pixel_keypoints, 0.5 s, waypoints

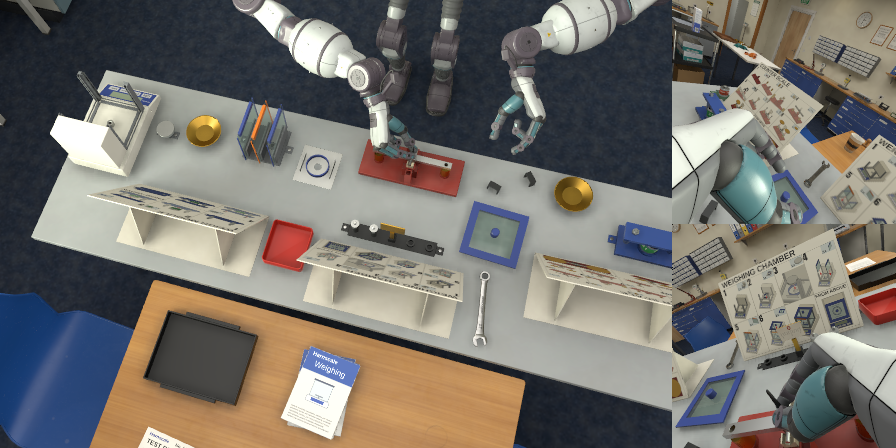R 213 -207 2001, 77 48 42, -44 87 -19, 0, tips 22 49 153, 25 67 155, 9 56 79. L 451 -220 1850, -50 79 36, -76 -60 27, 27, tips 21 -25 153, 22 -91 155, 9 -54 92. Base. Camera 1933, -6 -34 -94

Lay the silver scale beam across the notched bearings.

R542358503575387503572396503t504510497i501490496m500499501 L695317500662368499675380500t500500500i500501500m500500500 B500500500
